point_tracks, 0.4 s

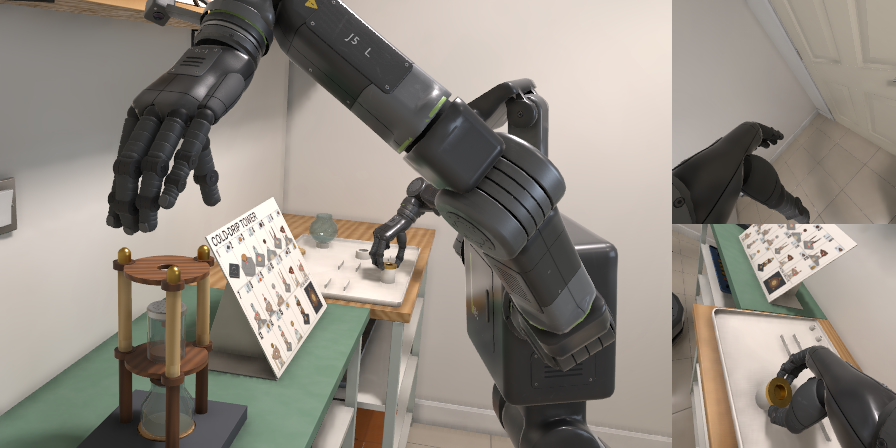R 145 111 1924, -8 97 23, -87 5 -50, 37, tips 15 18 124, 24 71 126, 6 69 125, -9 40 58, -21 40 52. L -143 -18 600, -7 97 23, 44 -18 88, 96, tips 15 12 123, 21 -106 124, 4 -106 125, -13 -107 122, -28 -104 102. Base. Camera 597, 6 -97 -23
0: (391.3, 221.0, 1.897)
1: (395.6, 262.3, 1.938)
2: (378.5, 263.8, 1.910)
3: (0.015, 0.018, 0.124)
4: (0.024, 0.071, 0.126)
5: (0.006, 0.069, 0.125)
6: (-0.009, 0.040, 0.058)
7: (-0.021, 0.040, 0.052)
10: (171.0, 60.1, 0.573)
11: (209.6, 192.9, 0.651)
12: (121.8, 213.2, 0.549)
13: (0.015, 0.012, 0.123)
14: (0.021, -0.106, 0.124)
15: (0.004, -0.106, 0.125)
16: (-0.013, -0.107, 0.122)
17: (-0.028, -0.104, 0.102)
base: (0.000, 0.000, 0.000)

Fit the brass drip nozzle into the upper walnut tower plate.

0: (392.1, 210.2, 1.890)
1: (394.2, 252.0, 1.928)
2: (381.6, 253.1, 1.907)
3: (0.016, 0.030, 0.122)
4: (0.024, 0.065, 0.124)
5: (0.006, 0.064, 0.123)
6: (-0.010, 0.041, 0.057)
7: (-0.021, 0.041, 0.052)
10: (171.1, 60.2, 0.573)
11: (209.6, 193.1, 0.651)
12: (121.9, 213.4, 0.549)
